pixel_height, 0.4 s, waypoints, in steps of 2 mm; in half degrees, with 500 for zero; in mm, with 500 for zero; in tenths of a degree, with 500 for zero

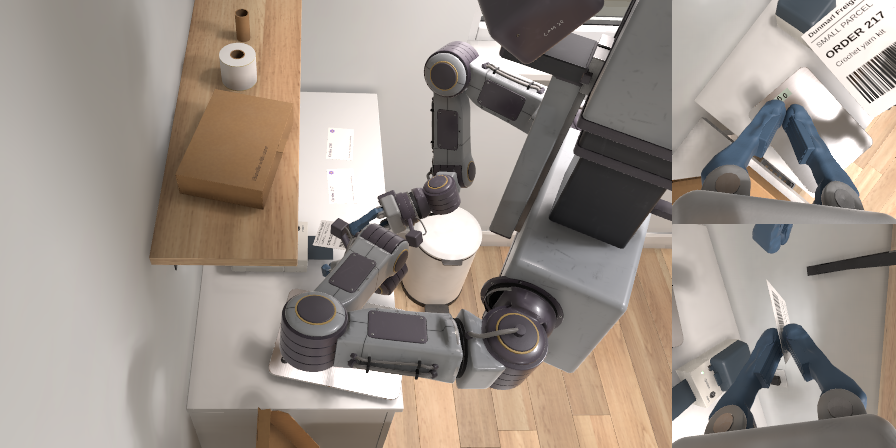R 95 1029 744, -90 34 -26, -33 -94 -9, 0. L 47 1044 660, -46 75 48, 86 25 44, 0. Base. Camera 2253, 4 80 59, 100 -5 0

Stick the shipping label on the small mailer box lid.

R358171674500495500500 L334214679498516509501 B500500500
